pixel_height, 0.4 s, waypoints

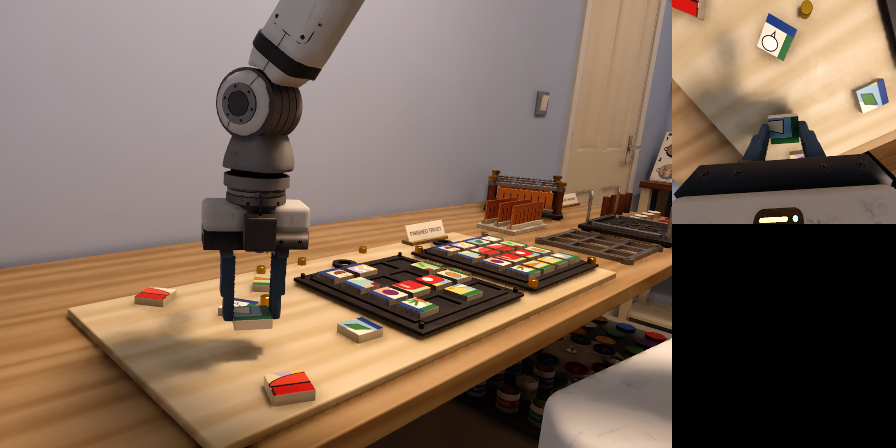R -82 225 565, -1 100 0, 96 1 28, 41. Base. Camera 292, 1 21 98, 100 -6 0

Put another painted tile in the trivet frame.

R361286066501479499491
